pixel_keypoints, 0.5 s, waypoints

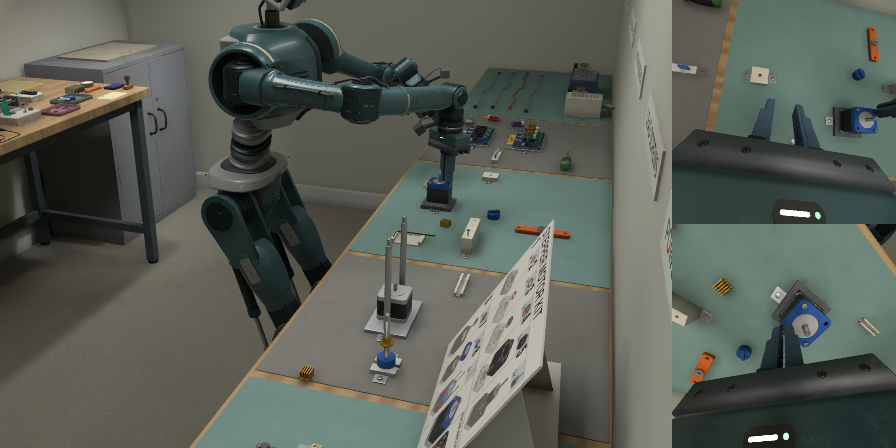R 284 -121 1855, -1 92 38, -51 -33 79, 5. L 320 -263 2034, 61 79 3, -42 36 -83, 26. Base. Camera 714, 0 -92 -40

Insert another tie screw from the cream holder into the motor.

R612366502611435504607432500 L586309500 B500500500
